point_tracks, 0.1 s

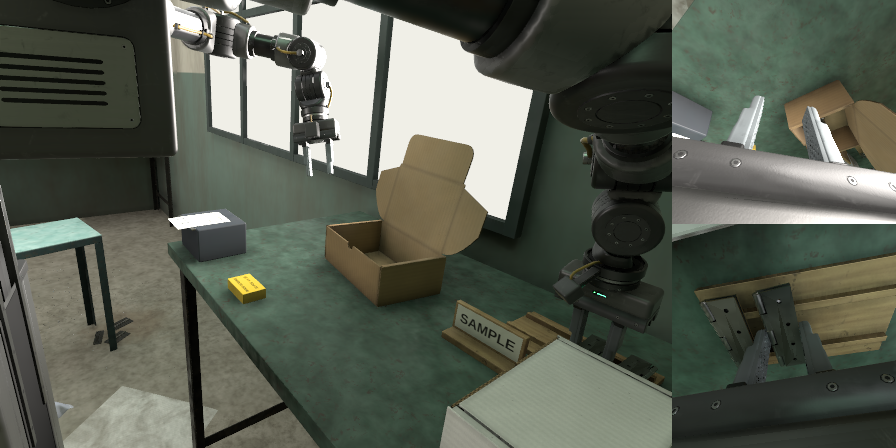R 377 181 583, 8 90 43, -62 -29 73, 33. L -41 -135 1000, 8 100 2, 96 -8 -26, 44. Base. Camera 372, 6 -94 -33
0: (608.9, 277.6, 0.532)
1: (611.2, 356.0, 0.564)
2: (572.0, 337.1, 0.602)
10: (314.6, 121.9, 0.999)
11: (330.8, 168.0, 0.992)
12: (306.6, 170.8, 1.009)
base: (0.000, 0.000, 0.000)

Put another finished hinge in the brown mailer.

0: (617.5, 248.2, 0.518)
1: (606.5, 324.6, 0.562)
2: (590.7, 317.8, 0.577)
10: (314.5, 121.8, 0.999)
11: (330.7, 167.9, 0.992)
12: (306.6, 170.7, 1.009)
